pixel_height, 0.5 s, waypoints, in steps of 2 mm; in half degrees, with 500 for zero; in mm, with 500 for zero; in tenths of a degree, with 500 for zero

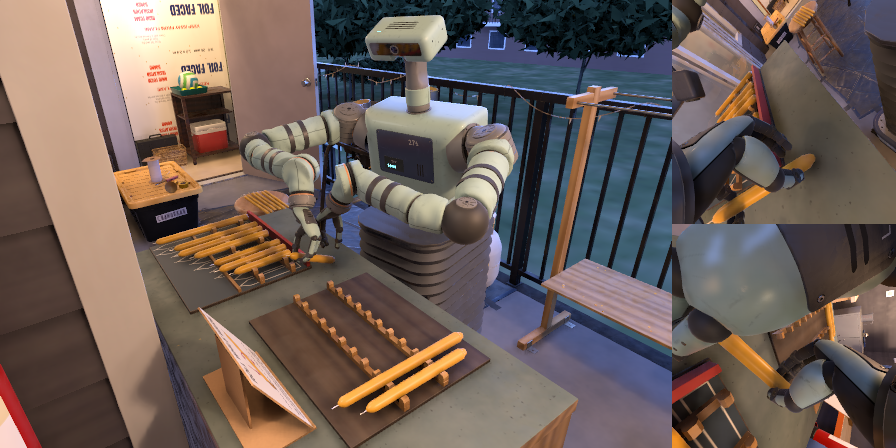R -112 533 928, -46 88 -12, 62 22 -75, 14, tips 12 26 104, 18 53 105, 4 53 105. L -37 547 1006, 6 98 -17, 77 -16 -62, 27, tips 13 -19 104, 18 -59 105, 3 -59 105. Base. Camera 1468, -2 44 90, 100 4 0

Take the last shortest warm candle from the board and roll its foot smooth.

R300258464500500500486t501518493i499488496m500493497 L330245457500502500501t500500500i500500500m500500500 B500500500
